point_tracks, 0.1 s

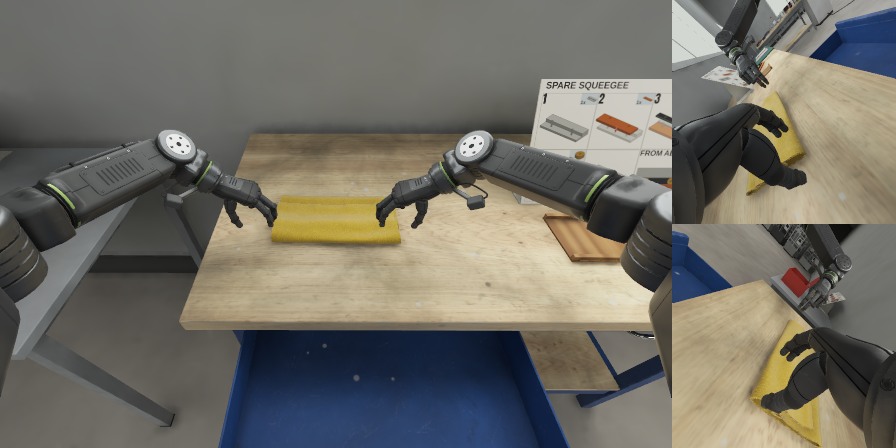R 134 -3 647, -15 69 71, -99 -11 -10, 58, tips 13 4 104, 20 75 105, 5 75 106, -9 33 56, -18 33 50. L -174 -4 649, 15 69 71, -99 10 12, 58, tips 12 -4 104, 20 -74 106, 5 -74 105, -8 -34 55, -18 -33 50. Base. Head 0 46. Camera 1420, 0 -69 -72
0: (416.8, 176.9, 0.562)
1: (415.2, 223.5, 0.651)
2: (379.8, 219.3, 0.643)
3: (0.013, 0.004, 0.104)
4: (0.020, 0.075, 0.105)
5: (0.005, 0.075, 0.106)
6: (-0.009, 0.033, 0.056)
7: (-0.018, 0.033, 0.050)
10: (232.0, 176.5, 0.564)
11: (236.7, 222.8, 0.654)
12: (271.3, 219.3, 0.645)
13: (0.012, -0.004, 0.104)
14: (0.020, -0.074, 0.106)
15: (0.005, -0.074, 0.105)
16: (-0.008, -0.034, 0.055)
17: (-0.018, -0.033, 0.050)
base: (0.000, 0.000, 0.000)
head: (-0.001, 0.798)

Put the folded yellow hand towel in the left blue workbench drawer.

0: (416.8, 176.9, 0.561)
1: (415.2, 223.5, 0.650)
2: (379.8, 219.4, 0.642)
4: (0.020, 0.074, 0.105)
5: (0.005, 0.074, 0.106)
6: (-0.009, 0.034, 0.055)
10: (231.7, 176.6, 0.563)
11: (236.4, 222.8, 0.653)
12: (271.1, 219.3, 0.644)
17: (-0.017, -0.033, 0.050)
base: (0.037, -0.013, 0.000)
